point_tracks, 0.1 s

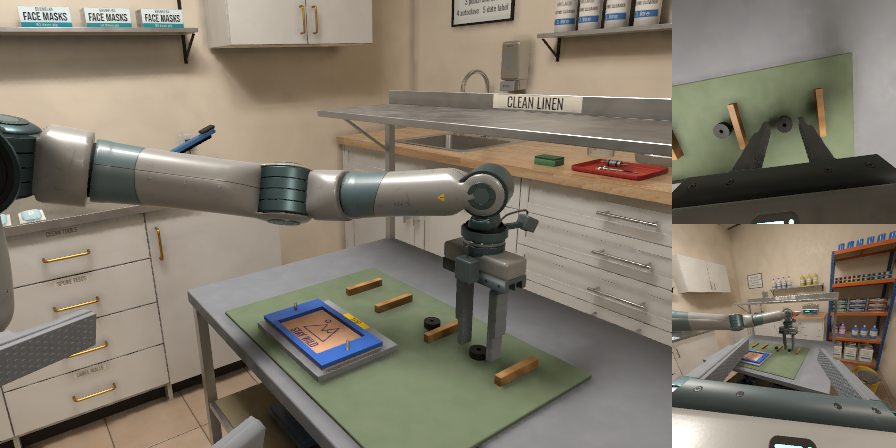R -106 92 291, 52 -20 83, 83 33 -44, 128. L 234 196 840, 4 95 30, 53 23 -82, 52. Base. Camera 479, -4 -95 -30
0: (-118.1, 533.9, 0.191)
1: (69.0, 329.3, 0.323)
2: (246.1, 453.9, 0.258)
10: (481.1, 275.0, 0.805)
11: (494.6, 352.2, 0.811)
12: (461.7, 333.7, 0.870)
base: (0.000, 0.000, 0.000)

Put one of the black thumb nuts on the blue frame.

0: (-117.5, 533.0, 0.191)
1: (69.3, 329.3, 0.324)
2: (246.4, 453.4, 0.258)
10: (481.3, 280.1, 0.807)
11: (495.0, 357.0, 0.813)
12: (462.1, 338.2, 0.872)
base: (0.000, 0.000, -0.001)
